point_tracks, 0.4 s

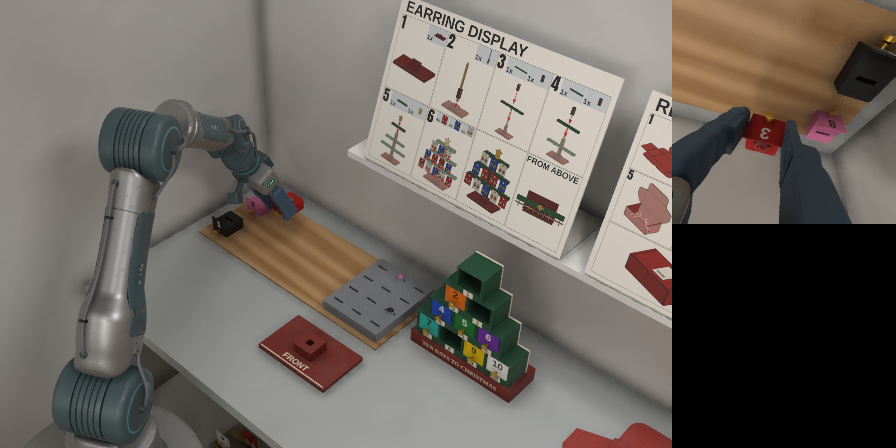R -136 -46 1997, 31 50 81, -71 -44 55, 43. Base. Camera 1277, 0 -78 -62
0: (250.9, 171.4, 1.900)
1: (282.2, 207.8, 1.980)
2: (262.7, 195.6, 2.014)
base: (0.000, 0.000, 0.000)

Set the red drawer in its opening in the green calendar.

0: (267.8, 181.4, 1.818)
1: (299.4, 218.8, 1.898)
2: (279.5, 206.3, 1.931)
